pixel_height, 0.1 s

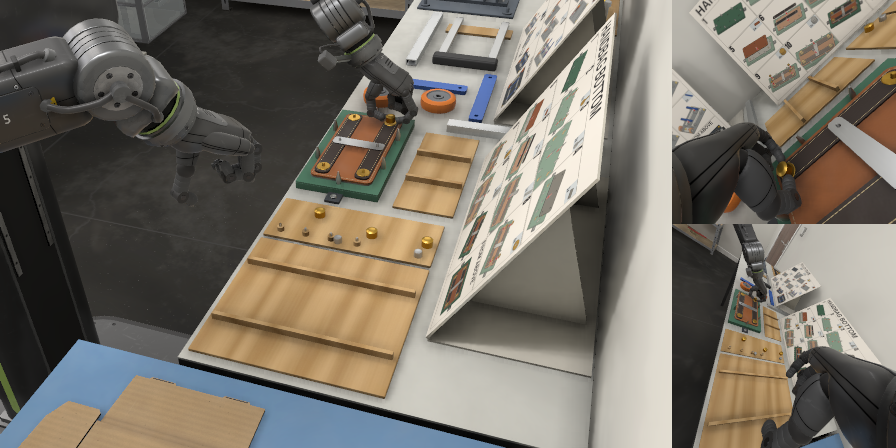R -132 457 659, 0 100 1, 81 -1 59, 39, tips 13 4 97, 13 74 98, 5 37 63, -8 34 55, -18 33 50. L 81 639 1114, 0 100 0, -94 0 33, 9, tips 14 -24 90, 15 -54 92, 6 -37 55, -9 -35 49, -19 -34 44. Base. Camera 663, -1 61 79, 100 2 0

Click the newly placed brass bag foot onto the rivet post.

R221189206500500500501t500499500i501500500m500500500r500500500l500500500 L390121025500500500499t500500500i500500500m500500506r500501505l501501504 B500500500
